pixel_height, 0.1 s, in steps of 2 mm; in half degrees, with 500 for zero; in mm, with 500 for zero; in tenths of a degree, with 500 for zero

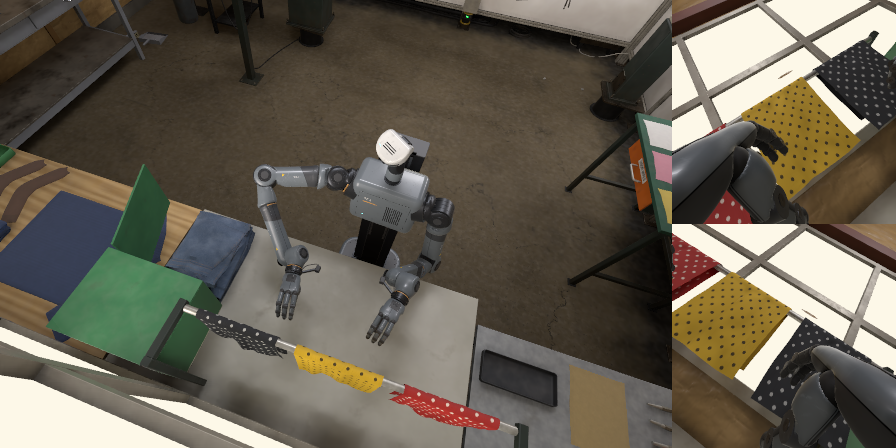R -107 1203 346, -11 53 -84, -9 -85 -52, 72, tips 16 2 123, 28 91 124, 6 91 124, -17 91 121. L 190 1180 271, -45 58 -68, 31 82 49, 72, tips 17 -3 123, 28 -91 125, 6 -91 125, -17 -91 121. Base. Camera 2290, 4 86 51, 100 -5 0

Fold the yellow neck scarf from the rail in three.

R295311549488496504501t500500500i500500500m500500500r500500500 L373332555500500500501t500500500i500500500m500500500r500500500 B500500500
